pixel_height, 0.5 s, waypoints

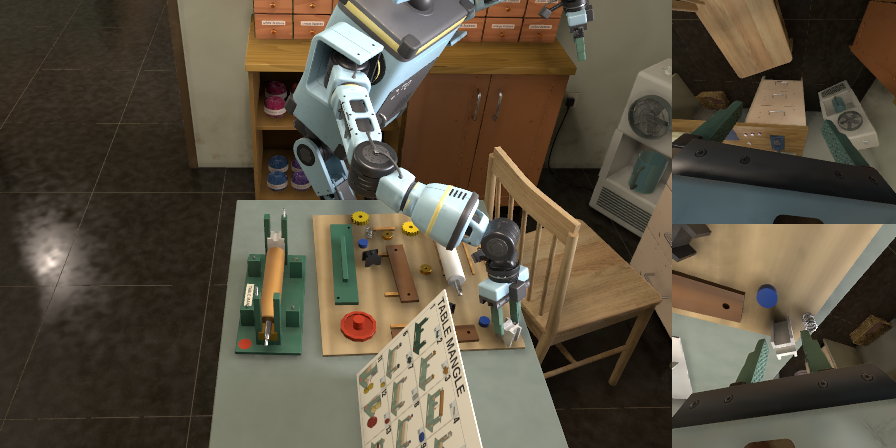R 411 1075 935, 21 94 -25, 76 0 65, 46. L 736 817 1767, 34 94 -6, 18 -1 98, 110. Base. Camera 1128, 2 65 76, 100 -4 0

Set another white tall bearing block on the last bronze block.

R506322053500500500454 B500500500
